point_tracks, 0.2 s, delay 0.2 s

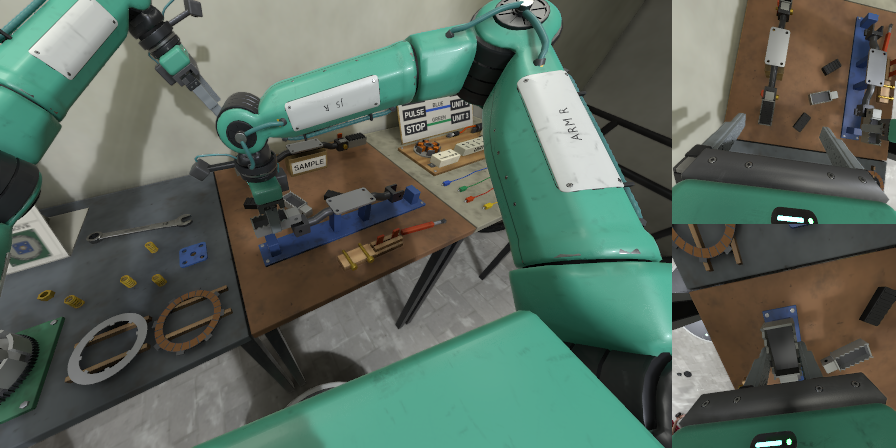R -138 -8 491, 0 69 72, -44 -65 62, 39. L -287 -287 539, 38 49 78, 45 64 -62, 110. Head -19 46. Camera 1273, 0 -69 -72
0: (258.6, 172.3, 0.404)
1: (275.6, 228.1, 0.472)
2: (268.4, 210.9, 0.509)
10: (167.6, 48.9, 0.445)
11: (219.3, 112.8, 0.499)
12: (212.7, 95.8, 0.580)
head: (-0.330, 0.801)

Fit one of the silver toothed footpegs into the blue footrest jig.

0: (259.8, 174.7, 0.406)
1: (274.1, 223.9, 0.486)
2: (271.6, 218.0, 0.499)
10: (167.7, 48.7, 0.445)
11: (219.4, 112.8, 0.499)
12: (212.8, 95.8, 0.579)
